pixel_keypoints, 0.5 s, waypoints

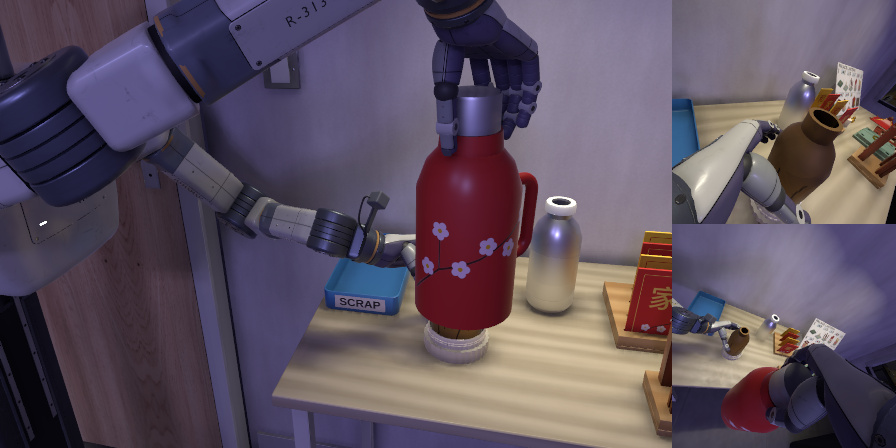R 134 -93 588, 5 90 42, 65 -35 68, 55, tips 16 12 124, 20 82 125, 4 83 125, -12 75 121, -28 78 110. L 195 99 995, 71 68 -17, -54 38 -75, 96, tips 15 18 120, 21 -112 121, 4 -112 122, -12 -112 118, -28 -110 98. Base. Camera 1430, -5 -90 -43

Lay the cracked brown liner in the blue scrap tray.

R637173499614373509643351492t503546486i500473494m501485497r501495499l500500500 L568519495605616495633568494i500500500m500500500r500500500l500500501 B500500500
